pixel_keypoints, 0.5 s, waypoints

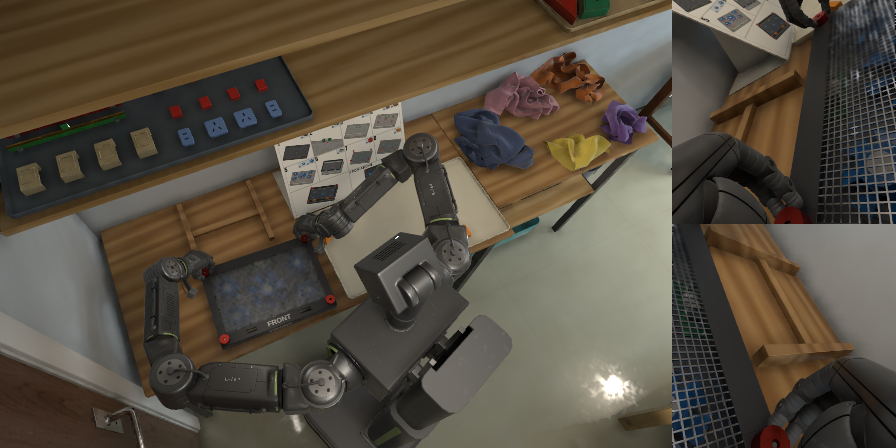R -94 42 1462, -4 47 88, -85 -48 21, 16, tips 12 24 104, 19 54 105, 4 53 105, -9 36 47, -18 35 43. L -378 141 1395, -3 46 88, -52 75 -41, 16, tips 13 -24 104, 19 -51 105, 5 -54 105, -9 -37 47, -19 -35 42. Base. Camera 1362, 4 -47 -88

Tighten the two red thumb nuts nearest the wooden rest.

R468490500471521501465517499t512532485i498483493m501487494r500499500l501500501 L359546500367575502371567498t494476490i499509497m500512495r500501501l500500500
